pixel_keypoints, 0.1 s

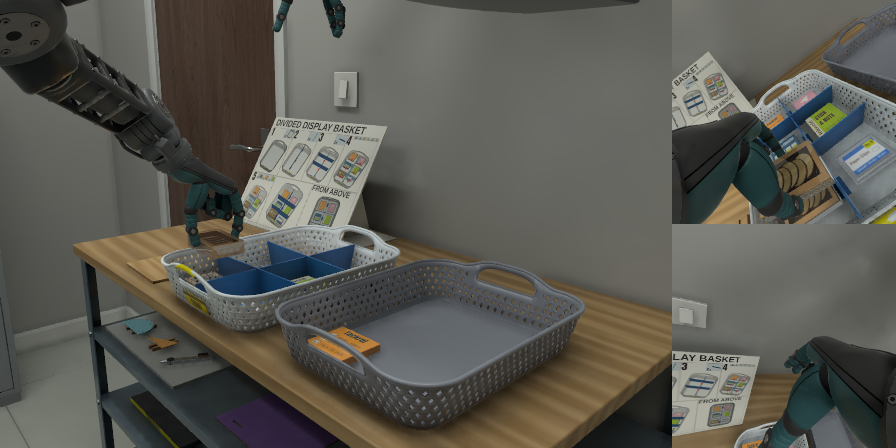R -57 -386 1123, -8 95 30, 99 3 15, 96, tips 15 -12 123, 21 106 124, 4 106 125, -13 107 122. L -201 19 956, 0 97 24, -79 15 -60, 37, tips 15 -10 124, 15 -80 125, 6 -45 63, -10 -43 55. Base. Camera 367, 0 -97 -25

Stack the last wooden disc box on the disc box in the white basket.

R474124500 L374423514367530518388524509t502484498i501515498m500500500r500500500 B500500500
